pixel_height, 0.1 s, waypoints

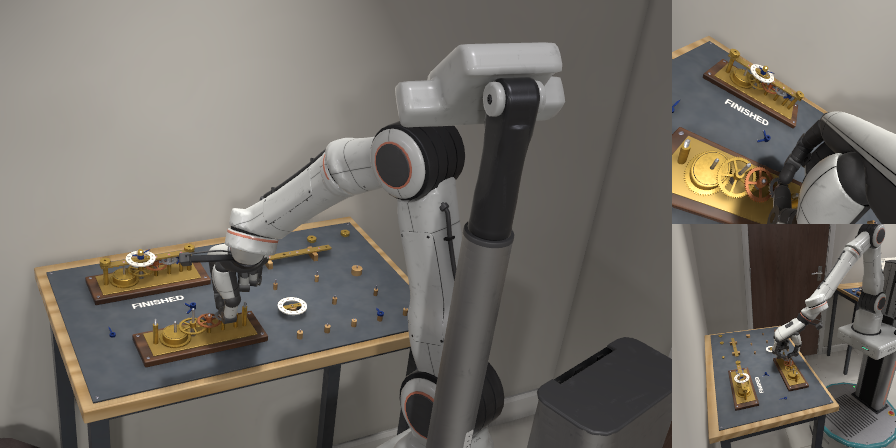R -133 1015 1428, 0 100 0, -27 0 96, 0, tips 24 52 155, 26 78 157, 9 63 89, -14 60 80, -31 60 72. Base. Camera 1067, 4 49 87, 100 -8 0

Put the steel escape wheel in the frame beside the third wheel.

R223308063500500500500t500499500i500501500m500499500r500499500l501499501 B500500500
